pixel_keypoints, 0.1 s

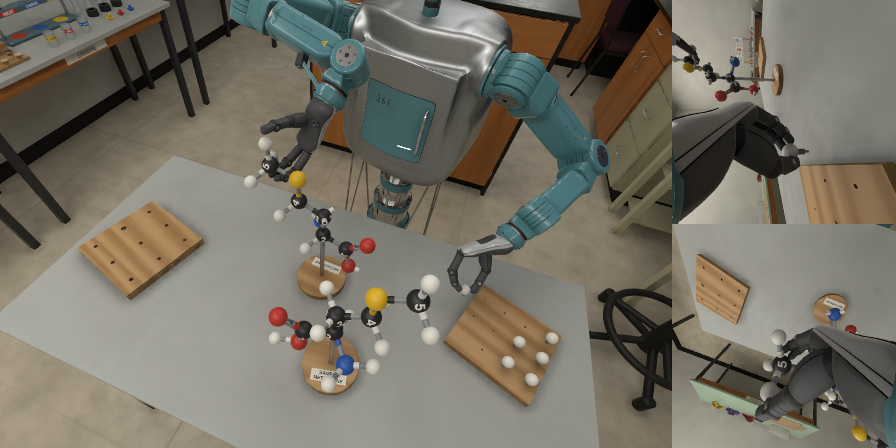R -119 -133 652, -72 53 -44, 4 67 74, 89, tips 15 -5 125, 24 99 126, 6 98 125. L 305 146 817, -20 97 16, 98 21 -4, 19, tips 15 -29 124, 24 -63 125, 7 -63 125. Base. Camera 779, 5 -64 -77

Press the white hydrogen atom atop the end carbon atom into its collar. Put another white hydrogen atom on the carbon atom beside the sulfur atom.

R489349509438347507448422512t500500500i500500500m501500500 L613506531603579527594574530t500493498i500502500m500505498 B500500500
